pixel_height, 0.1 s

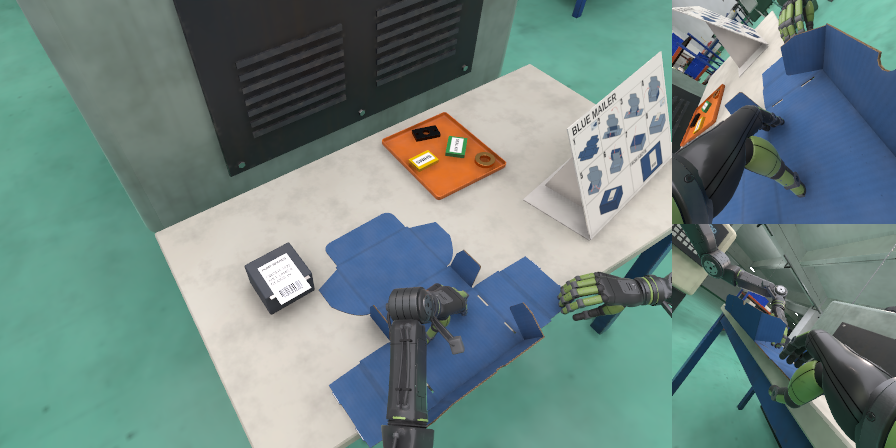R 461 981 532, -75 66 -3, -66 -75 -3, 45, tips 15 17 124, 21 77 125, 4 77 125, -12 77 122, -27 79 109. L 178 975 506, 1 100 3, -78 3 -62, 96, tips 14 12 123, 21 -102 125, 3 -108 124, -13 -107 122, -28 -105 102. Base. Camera 989, -5 77 63, 100 6 0

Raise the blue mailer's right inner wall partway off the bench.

R565306008500500500499t500500500r500501500l500500500 L443328002498500501500t501499500i500498499m500502501r500500500l500500500 B500500500
